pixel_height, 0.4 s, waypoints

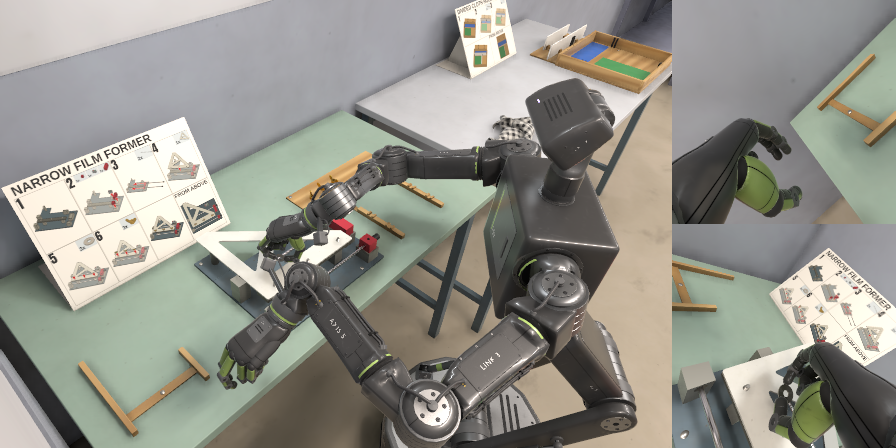R -95 860 827, -13 99 -3, -98 -12 12, 9, tips 18 30 107, 18 63 108, 6 44 65, -10 42 58, -21 41 52. L -133 843 514, -11 98 -15, 79 18 59, 43, tips 15 -18 124, 24 -75 126, 6 -76 125, -10 -40 66, -21 -39 59. Base. Camera 980, 3 67 75, 100 -5 0

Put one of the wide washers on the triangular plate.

R272280095504493485491t500502498i501496498m500500500r500500500l501499500 L244372137500500500499t500500500i500500500m500499500r500500500l501500500 B500500500
